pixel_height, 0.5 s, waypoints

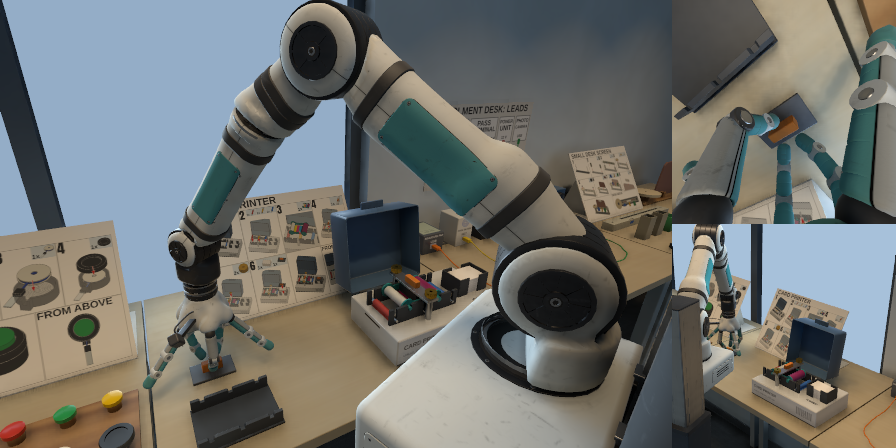R -249 532 601, -1 100 0, -46 0 89, 30, tips 0 -23 147, 113 -37 129, 14 18 146, -13 18 146, -112 -36 130. Base. Camera 567, 0 37 93, 100 -1 0

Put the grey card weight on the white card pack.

R210360024500500500488t500507500i500500500m496495500r504495500l498499498 B500500500
